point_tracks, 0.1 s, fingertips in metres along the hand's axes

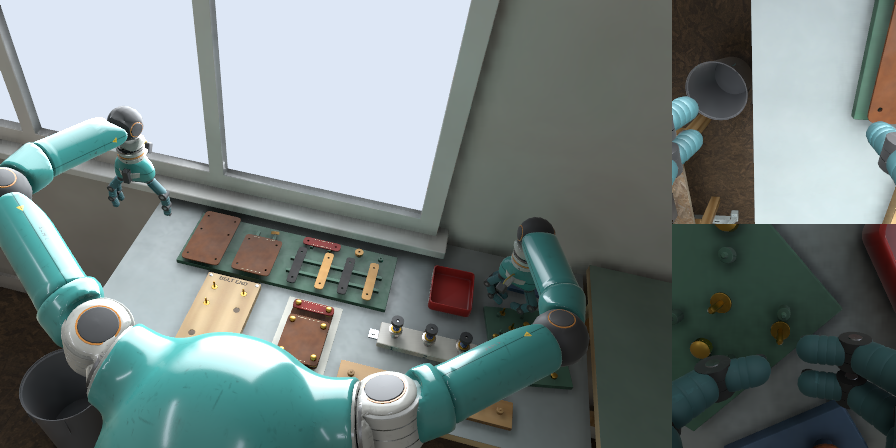R 398 187 1429, -6 71 70, -73 -52 45, 15, tips 0 -16 129, 12 15 130, -12 15 131. L -457 -47 1444, -8 70 71, 97 23 -12, 107, tips 0 63 146, 12 -62 146, -12 -62 146. Base. Camera 1158, 7 -70 -71
0: (519.8, 269.6, 1.345)
1: (511.9, 307.5, 1.422)
2: (499.3, 299.0, 1.437)
3 thumb: (0.000, -0.016, 0.129)
4 index: (0.012, 0.015, 0.130)
5 middle: (-0.012, 0.015, 0.131)
10: (133.1, 164.3, 1.359)
11: (166.5, 209.3, 1.437)
12: (116.3, 197.3, 1.452)
13 thumb: (0.000, 0.063, 0.146)
14 index: (0.012, -0.062, 0.146)
15 middle: (-0.012, -0.062, 0.146)
base: (0.000, 0.000, 0.000)

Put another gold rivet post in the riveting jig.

0: (519.6, 270.2, 1.346)
1: (511.6, 308.1, 1.423)
2: (499.1, 299.5, 1.439)
10: (133.1, 164.4, 1.359)
11: (166.6, 209.3, 1.437)
12: (116.3, 197.3, 1.452)
13 thumb: (0.000, 0.063, 0.145)
